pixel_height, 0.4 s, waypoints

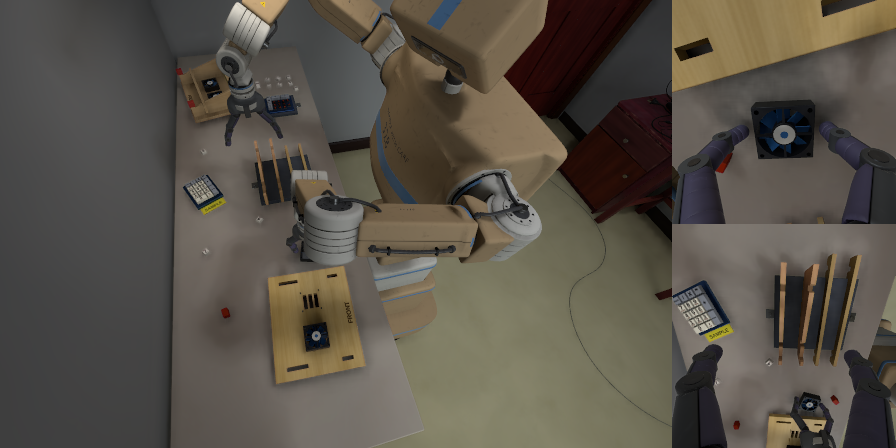R -208 629 671, 0 100 -1, 97 0 25, 126, tips 0 -74 146, 0 74 147. L -40 824 412, 0 100 0, -100 0 3, 75, tips 0 46 146, 0 -46 146. Base. Camera 841, 4 85 52, 100 -4 0

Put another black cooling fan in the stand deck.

Ri500500500 L310250017500500500483t500494500i500509500 B500500500
